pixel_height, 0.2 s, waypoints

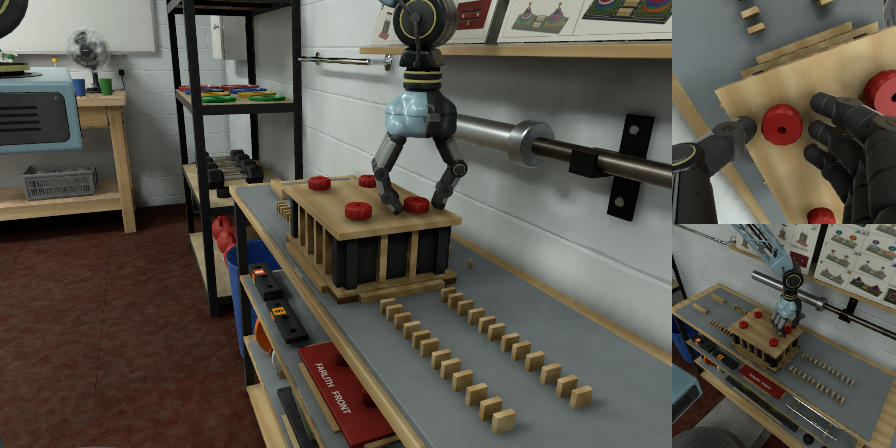R 137 231 806, 0 100 2, -100 0 1, 52, tips 0 -40 176, 30 34 178, 0 36 178, -30 34 178. Camera 389, 0 33 94, 100 -1 0

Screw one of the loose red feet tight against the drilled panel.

R414195160500484500499t500501499i500503500m500501500r500503500
